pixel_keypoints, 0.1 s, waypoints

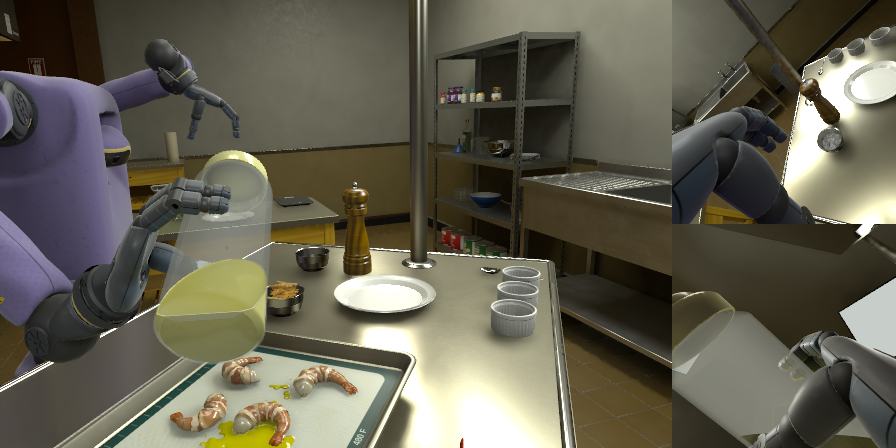R -111 13 464, 100 -5 5, -1 -79 -61, 77, tips 18 -9 104, 26 83 107, 7 83 107. L -287 -214 1127, 4 97 23, -96 10 -27, 83, tips 17 11 104, 26 -92 107, 7 -92 107. Camera 387, -4 -97 -23

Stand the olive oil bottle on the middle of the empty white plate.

R324508619433527654435456666t497507501i500486500m500491501 L373284500356365500400362500
